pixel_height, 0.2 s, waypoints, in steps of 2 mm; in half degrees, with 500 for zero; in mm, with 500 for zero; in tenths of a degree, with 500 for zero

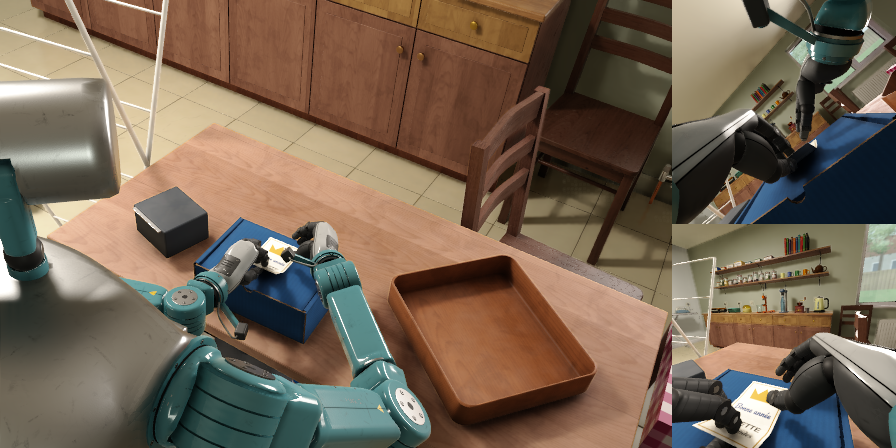R -5 891 976, -58 65 49, 44 -25 86, 24, tips 15 27 125, 21 67 126, 4 66 126. L -68 905 929, 33 70 64, -28 72 -64, 0, tips 15 -39 123, 21 -53 124, 4 -54 125. Base. Camera 1778, 6 65 76, 100 -9 0

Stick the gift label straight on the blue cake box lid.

R288247439500500500499t500500500i500500500m500499499 L259264436t500499500i500500500m500500500 B500500500
